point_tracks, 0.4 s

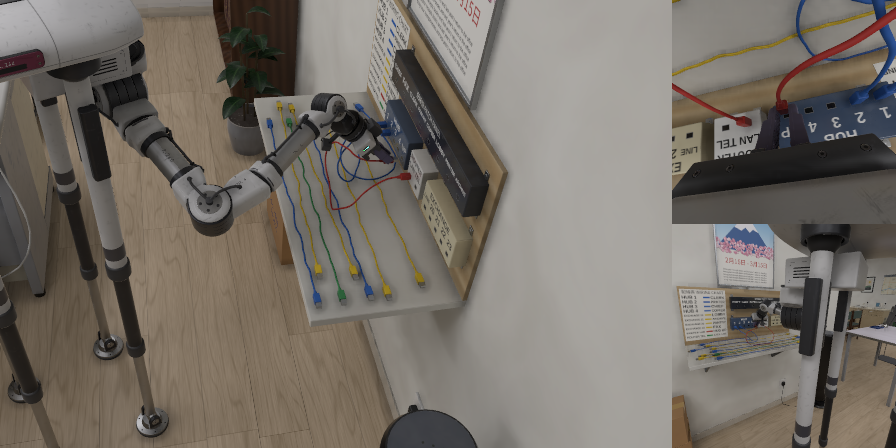R 125 -169 1743, 63 43 65, -23 -69 68, 14. Base. Camera 1988, 8 -72 -69
0: (355.6, 130.1, 1.665)
1: (387.1, 159.2, 1.731)
2: (383.3, 150.6, 1.755)
base: (0.000, 0.000, 0.000)

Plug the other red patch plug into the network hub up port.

0: (357.6, 128.7, 1.668)
1: (388.3, 156.3, 1.737)
2: (386.1, 151.4, 1.751)
